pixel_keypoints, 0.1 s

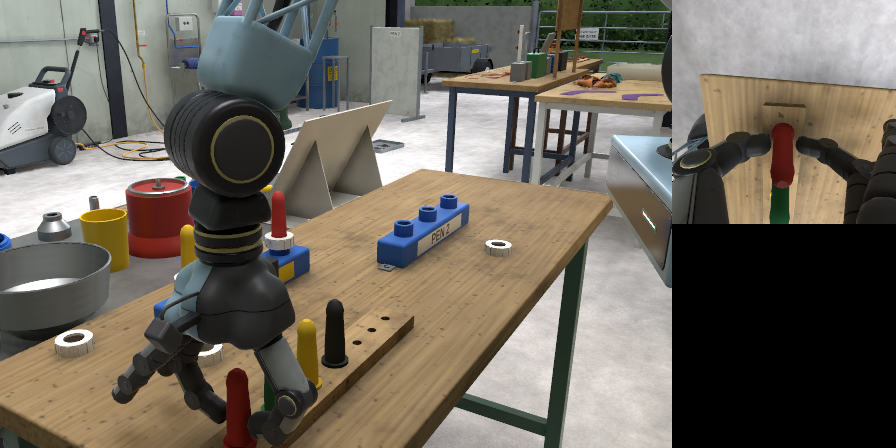R -95 194 634, 0 95 31, -86 -16 49, 29, tips 0 -28 158, 30 124 157, 0 25 160, -30 124 157. Base. Camera 425, 0 -95 -31

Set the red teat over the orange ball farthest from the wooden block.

R396628500416803506389787494t500510500i500501500m500495500r500501500 B500500500
